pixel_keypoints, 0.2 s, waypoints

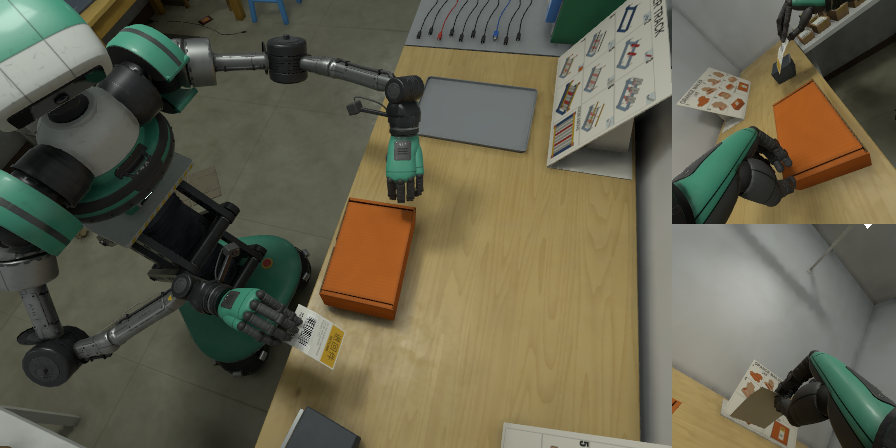R -76 177 721, 87 49 11, 29 -32 -90, 0, tips 15 39 124, 20 49 125, 4 52 125, -13 47 121, -28 49 110. L 137 -77 906, 14 50 85, 11 -87 49, 13, tips 15 -33 125, 21 -61 126, 4 -61 125, -13 -61 122, -28 -63 109. Base. Camera 889, -15 -50 -85

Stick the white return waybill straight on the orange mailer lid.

R416560525473605529475603530t502513495i500491497m500498499r501499500l500500500 L558397501t500500500i500500500m500500501r500500500 B500500500
